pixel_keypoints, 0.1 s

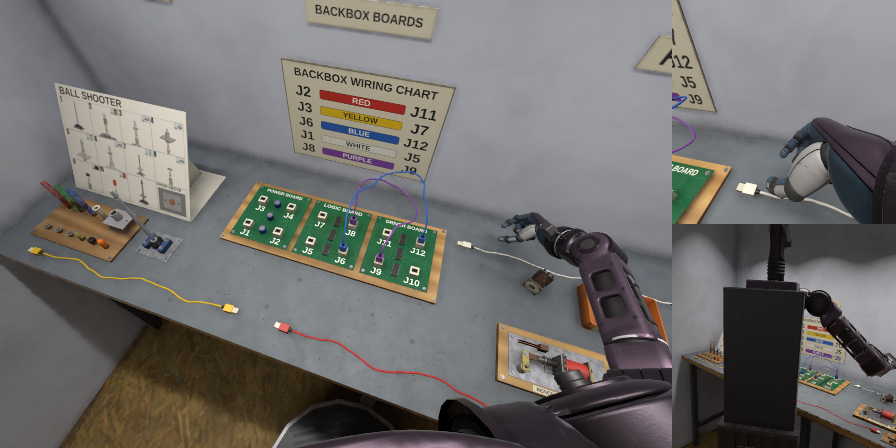R 403 18 727, -55 24 80, 46 -72 53, 17, tips 12 19 104, 13 60 105, 6 37 62, -8 34 55, -18 33 50. Base. Camera 1525, 0 -59 -81

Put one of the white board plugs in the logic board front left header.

R710498547656526539657512534t500499500i500500500m500500499r500500500l500500500 B500500500
